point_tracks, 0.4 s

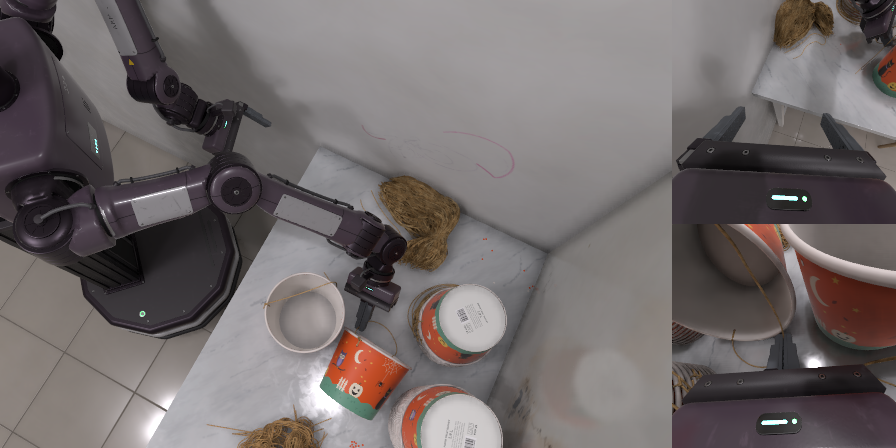R 57 226 1225, -24 88 41, -85 -39 34, 0. L -174 -172 1215, 67 32 67, -22 95 -24, 110. Camera 1262, 0 -30 -95
0: (374.7, 278.5, 1.177)
1: (364.3, 325.2, 1.222)
2: (356.5, 321.2, 1.229)
10: (213.0, 122.4, 1.135)
11: (249.6, 173.2, 1.200)
12: (264.4, 120.1, 1.230)

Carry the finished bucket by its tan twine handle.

0: (381.9, 272.5, 1.134)
1: (372.7, 321.6, 1.179)
2: (364.6, 317.6, 1.186)
10: (212.9, 122.3, 1.135)
11: (249.6, 173.1, 1.200)
12: (264.3, 120.0, 1.230)
